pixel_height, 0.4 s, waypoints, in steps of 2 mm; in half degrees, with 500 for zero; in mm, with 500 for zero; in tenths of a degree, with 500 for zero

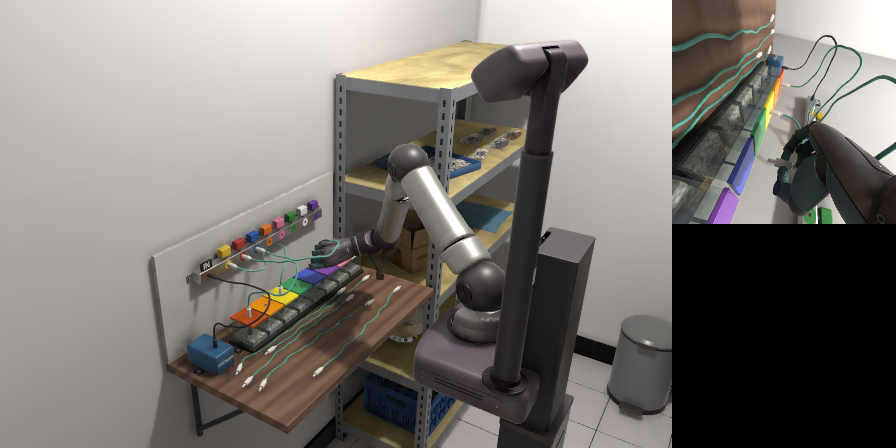R -69 854 1617, -75 44 50, -60 -12 -79, 1, tips 17 34 106, 20 55 108, 7 45 62, -10 43 56, -22 42 50. Base. Camera 1854, 0 41 91, 100 0 0

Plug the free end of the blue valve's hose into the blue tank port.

R305263492507499501499t501508496i500491494m500500500r500500500l500500500 B500501500
